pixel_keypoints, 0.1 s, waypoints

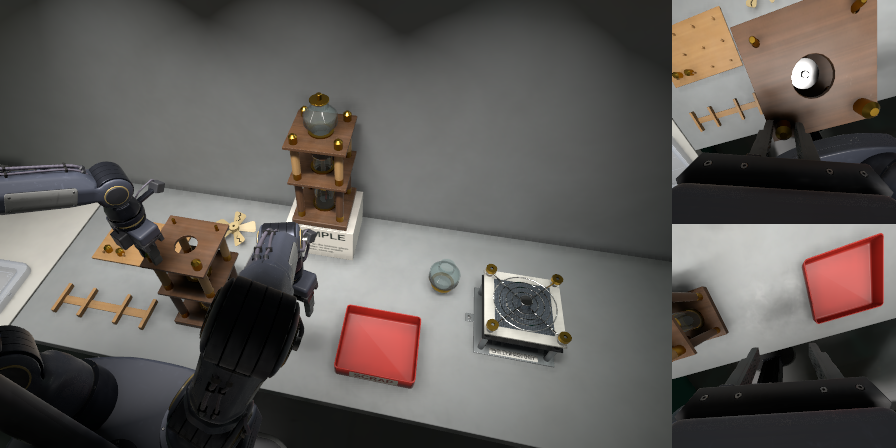R -94 174 948, 2 64 77, 91 30 -28, 70. L -420 71 985, 2 65 76, 83 42 -38, 30. Base. Camera 1887, -2 -64 -77

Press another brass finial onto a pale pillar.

R450572500438607500474628500 L292487487321546489306532489 B500500500
